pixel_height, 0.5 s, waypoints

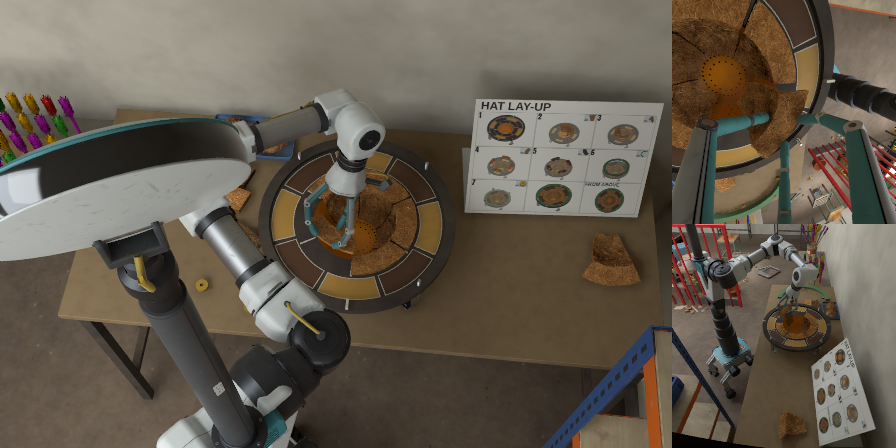R -48 1555 811, -23 92 -31, -56 -38 -73, 48, tips 0 -33 199, 24 16 199, -25 16 199. Base. Camera 1748, -2 88 47, 100 2 0

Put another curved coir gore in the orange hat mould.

R324245157500500501485t500505499i497497499m503496499 B500500500
